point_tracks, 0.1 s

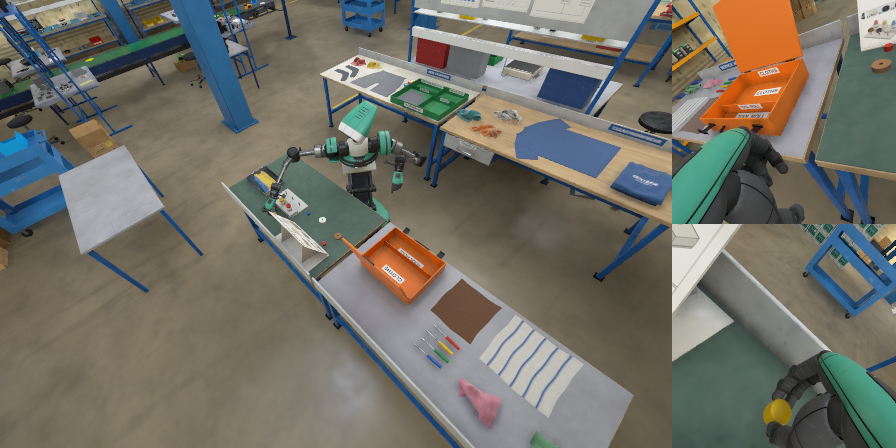R -480 -81 2181, 12 62 77, -65 64 -42, 19, tips 15 28 124, 24 62 125, 6 61 125, -10 43 56, -22 42 51. L 410 -249 2038, -7 67 73, 14 -72 68, 23, tips 15 -21 124, 15 -73 125, 6 -43 74, -10 -40 66, -21 -39 60. Base. Camera 1656, -12 -62 -78
0: (268.7, 202.0, 2.088)
1: (275.2, 211.0, 2.189)
2: (271.5, 214.1, 2.172)
3: (0.015, 0.028, 0.124)
4: (0.024, 0.062, 0.125)
5: (0.006, 0.061, 0.125)
6: (-0.010, 0.043, 0.056)
7: (-0.022, 0.042, 0.051)
10: (395.1, 175.6, 1.950)
11: (391.4, 186.9, 2.053)
12: (391.3, 190.7, 2.024)
13: (0.015, -0.021, 0.124)
14: (0.015, -0.073, 0.125)
15: (0.006, -0.043, 0.074)
16: (-0.010, -0.040, 0.066)
17: (-0.021, -0.039, 0.060)
base: (0.000, 0.000, 0.000)

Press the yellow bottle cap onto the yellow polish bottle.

0: (268.1, 200.0, 2.076)
1: (273.9, 209.7, 2.174)
2: (271.7, 211.6, 2.164)
3: (0.018, 0.053, 0.115)
4: (0.021, 0.047, 0.120)
5: (0.006, 0.049, 0.119)
7: (-0.021, 0.041, 0.051)
10: (395.1, 175.6, 1.950)
11: (391.4, 186.9, 2.053)
12: (391.4, 190.7, 2.024)
13: (0.015, -0.020, 0.124)
16: (-0.010, -0.040, 0.065)
17: (-0.021, -0.039, 0.059)
